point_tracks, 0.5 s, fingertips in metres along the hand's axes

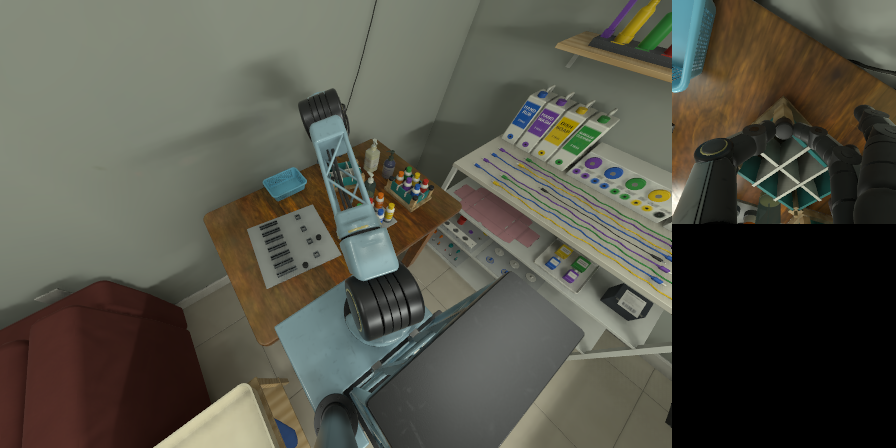R -51 -350 1267, 0 56 83, 52 -71 48, 19, tips 0 -22 174, 30 97 175, 0 21 178, -30 97 175. Camera 949, 0 -57 -82
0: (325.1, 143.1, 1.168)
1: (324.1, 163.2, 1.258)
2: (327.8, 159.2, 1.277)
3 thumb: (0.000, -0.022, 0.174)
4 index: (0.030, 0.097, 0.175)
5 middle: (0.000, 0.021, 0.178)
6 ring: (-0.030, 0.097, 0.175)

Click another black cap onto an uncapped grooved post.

0: (325.1, 144.9, 1.177)
1: (324.8, 164.0, 1.270)
2: (327.1, 161.5, 1.282)
3 thumb: (0.000, 0.012, 0.156)
4 index: (0.030, 0.096, 0.176)
5 middle: (0.000, -0.033, 0.144)
6 ring: (-0.030, 0.095, 0.176)
